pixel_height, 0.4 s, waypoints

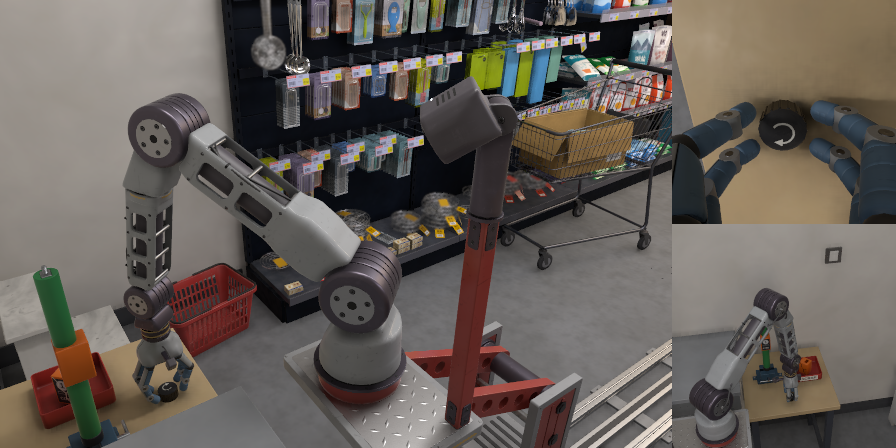R -388 898 941, 0 100 0, -80 0 -60, 45, tips 19 -31 146, 18 31 147, -18 31 146, -18 -31 147. Camera 926, 0 46 89, 100 0 0

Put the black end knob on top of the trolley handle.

R166390016500501501480t500509500i500491500m500491500r500509500
